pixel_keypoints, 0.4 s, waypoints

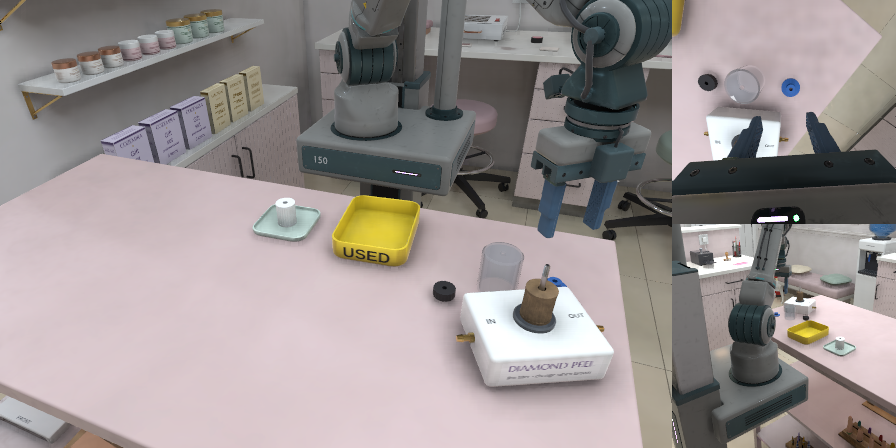R 290 -3 581, 4 84 54, 97 -16 18, 54. Base. Camera 445, -4 -84 -54

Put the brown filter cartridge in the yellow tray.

R748352335690519354750502358 B500500500
